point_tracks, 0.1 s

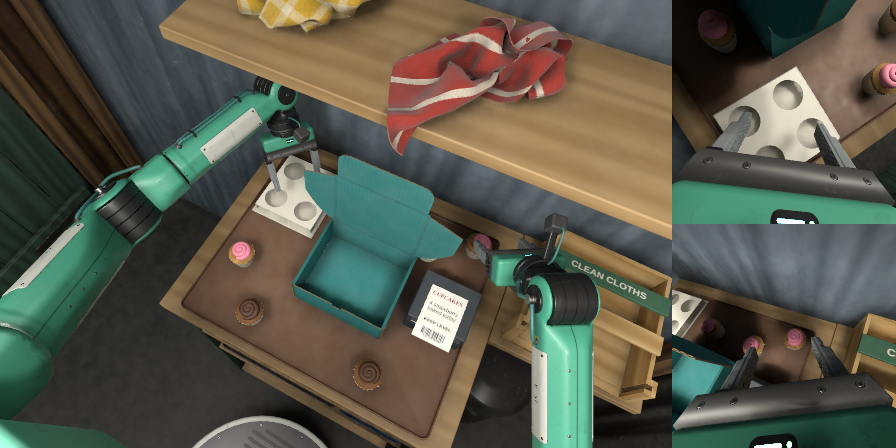R 308 42 800, -5 -30 95, 100 -4 4, 74. L -89 -104 982, 15 79 60, -93 32 -18, 87. Base. Camera 901, 1 -47 -88
0: (530.8, 271.6, 0.686)
1: (475.0, 246.4, 0.798)
2: (524.5, 244.3, 0.802)
10: (284.7, 130.0, 0.911)
11: (274.0, 184.8, 0.973)
12: (318.2, 171.0, 0.992)
base: (0.000, 0.000, 0.000)

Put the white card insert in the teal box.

0: (530.9, 271.6, 0.686)
1: (475.1, 246.5, 0.798)
2: (524.6, 244.3, 0.802)
10: (285.6, 131.1, 0.913)
11: (274.3, 185.5, 0.975)
12: (318.5, 172.1, 0.995)
